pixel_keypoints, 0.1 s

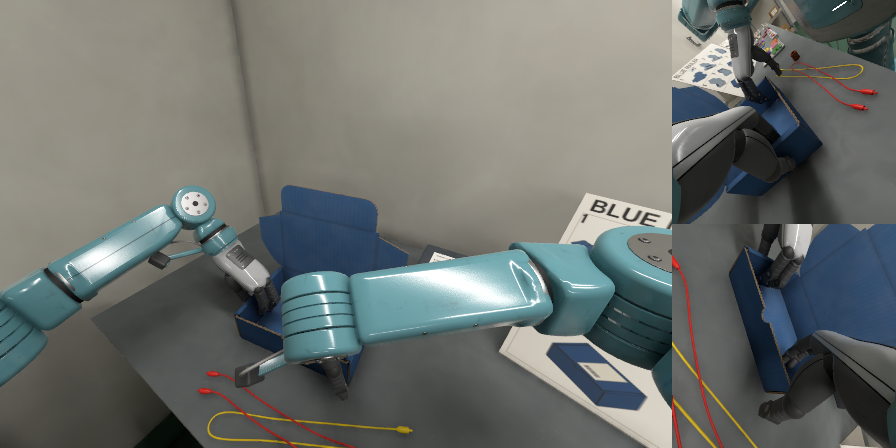R 7 218 416, 22 89 41, -6 -40 91, 68, tips 15 6 124, 21 87 125, 5 91 125. L -156 165 523, 2 84 54, -92 -20 34, 3, tips 12 -38 123, 17 -56 123, 3 -57 123. Base. Head 8 31. Camera 1244, 0 -86 -52

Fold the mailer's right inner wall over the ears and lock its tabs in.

R490617511515739522504676500t500505500i500495500m499495500 L409567525417633517424638521t507471486i503518492m501509496 B500500500
